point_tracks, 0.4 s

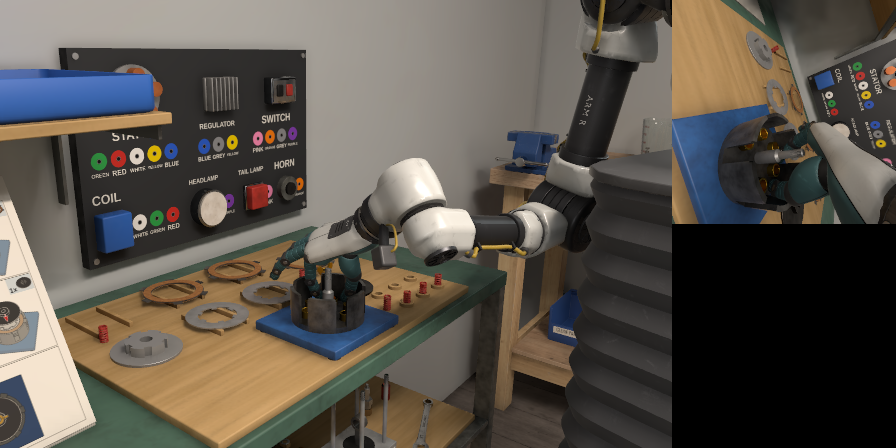R -7 102 921, 1 75 66, -98 -13 16, 60, tips 16 26 126, 22 63 127, 4 139 114, -16 134 108, -35 118 91. Base. Camera 405, 1 -96 -27
0: (329.2, 231.2, 0.842)
1: (356.6, 294.5, 0.914)
2: (304.8, 286.8, 0.927)
3: (0.016, 0.026, 0.126)
4: (0.022, 0.063, 0.127)
5: (0.004, 0.139, 0.114)
6: (-0.016, 0.134, 0.108)
7: (-0.035, 0.118, 0.091)
base: (0.000, 0.000, 0.000)

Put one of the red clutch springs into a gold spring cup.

0: (329.3, 225.4, 0.840)
1: (357.3, 289.4, 0.912)
2: (304.1, 281.4, 0.925)
3: (0.019, 0.026, 0.125)
4: (0.021, 0.068, 0.127)
7: (-0.034, 0.118, 0.091)
